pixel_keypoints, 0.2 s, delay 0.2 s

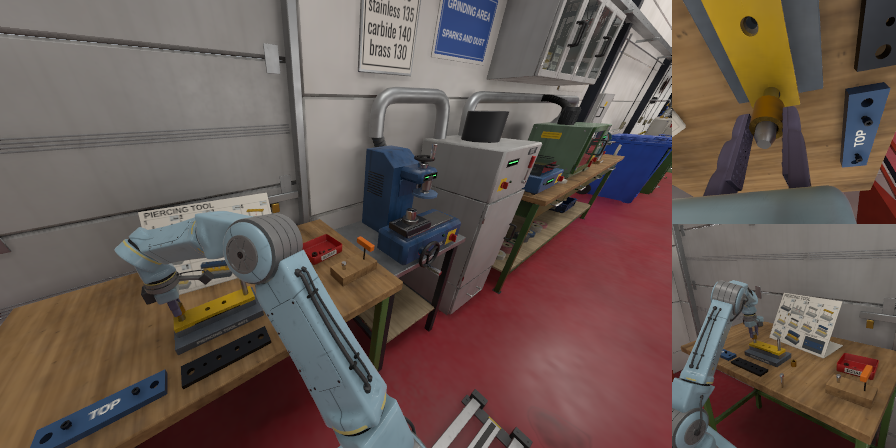R -416 225 585, -1 88 48, 55 41 -73, 27. Base. Camera 585, 0 -88 -48

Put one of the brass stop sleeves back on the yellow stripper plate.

R328586520344633501344640535 B500500500
